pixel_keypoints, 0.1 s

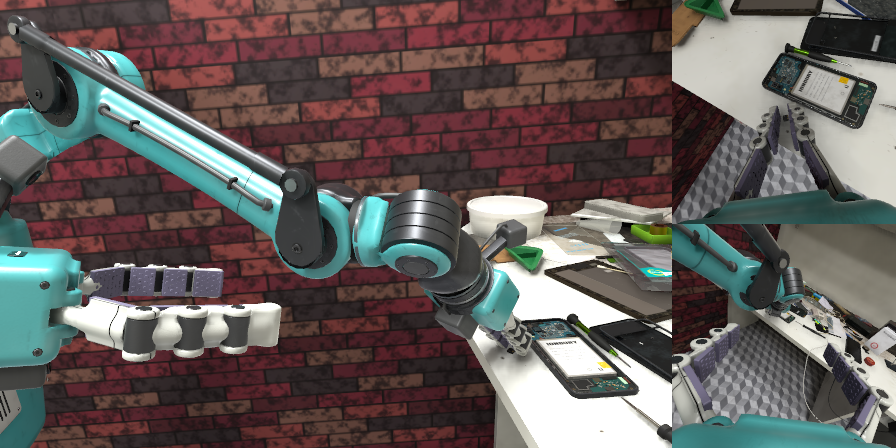R -67 56 306, 86 9 51, 50 7 -86, 116. L 227 149 541, 58 55 61, 63 17 -76, 13. Camera 332, -7 -96 -28

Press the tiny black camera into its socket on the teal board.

R212611501384585500444649500 L634590503684663492661649495
